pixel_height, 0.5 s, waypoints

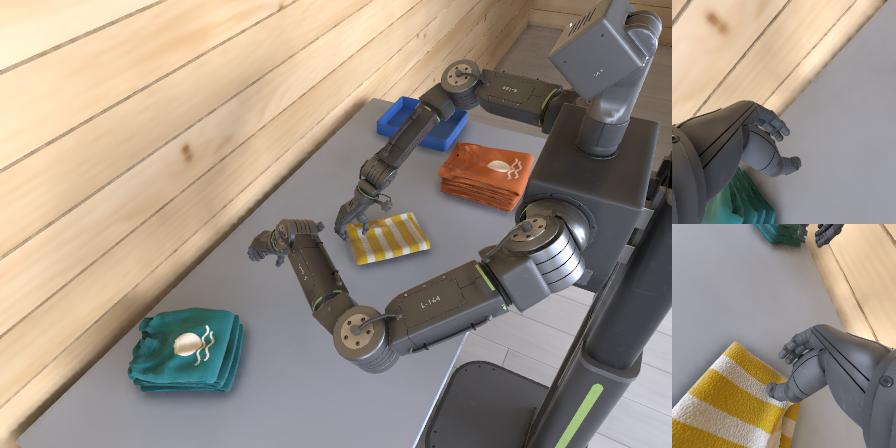R 7 925 945, 15 99 3, -97 15 -19, 37, tips 13 14 104, 18 64 105, 3 64 105, -10 64 102, -23 66 91. L -199 858 805, -11 99 9, 76 14 -64, 32, tips 13 -17 104, 18 -62 105, 4 -62 105, -11 -62 102, -23 -64 92. Base. Camera 981, -3 68 73, 100 5 0

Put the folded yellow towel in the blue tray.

R354243021501500497501t500500500i500500500m500500500r500500500l500500500 L271257123t500501500i500500500m500500500r500501500l500500500 B500500500
